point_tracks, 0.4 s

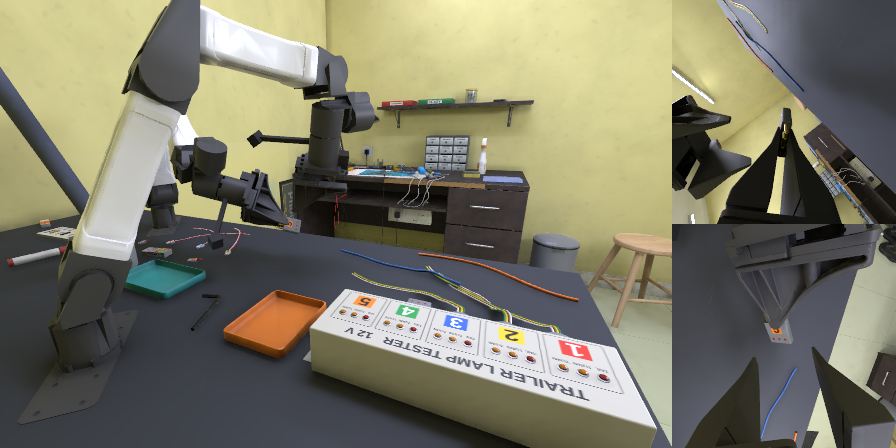R -80 -50 659, -12 82 56, 0 -56 83, 58. L -115 -3 685, 95 26 19, -29 46 84, 9. Camera 279, -2 -96 -30
0: (299.5, 143.0, 0.592)
1: (294.3, 208.7, 0.626)
2: (298.0, 189.8, 0.691)
10: (224.9, 206.9, 0.662)
11: (280.4, 224.9, 0.697)
12: (282.4, 218.6, 0.672)

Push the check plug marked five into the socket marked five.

0: (299.4, 143.1, 0.592)
1: (294.2, 208.8, 0.626)
2: (297.9, 189.9, 0.691)
10: (225.0, 204.9, 0.660)
11: (280.7, 223.3, 0.688)
12: (282.8, 215.9, 0.677)
